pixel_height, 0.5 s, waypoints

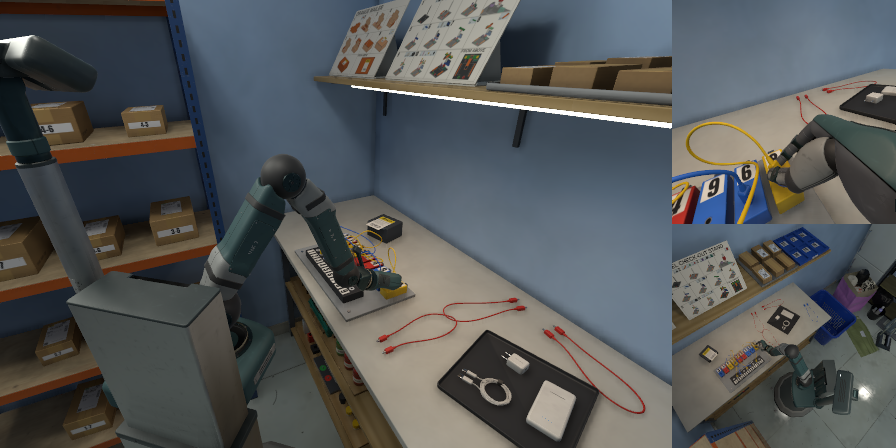R 165 674 909, 19 65 74, 96 3 -27, 1, tips 17 36 124, 16 58 126, 6 45 63. Base. Camera 742, -1 45 89, 100 3 0

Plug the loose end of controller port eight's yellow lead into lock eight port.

R388282067493495491499t500517494i503482493m500500500
